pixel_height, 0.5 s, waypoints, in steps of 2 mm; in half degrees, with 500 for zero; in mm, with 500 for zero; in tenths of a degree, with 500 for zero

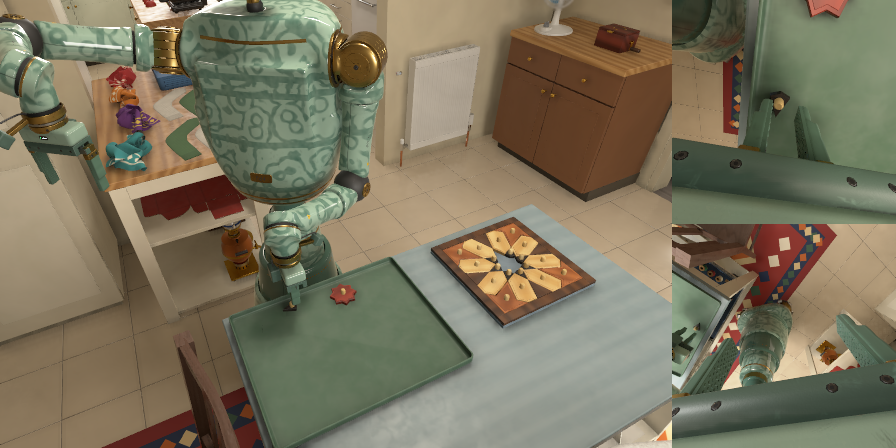R -538 469 740, -1 100 -1, -97 0 26, 110. L -142 811 726, 1 100 1, 40 1 -91, 26. Base. Camera 1670, -3 63 77, 100 5 0

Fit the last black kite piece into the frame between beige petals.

R076179600 L290295426500498501500 B500500500
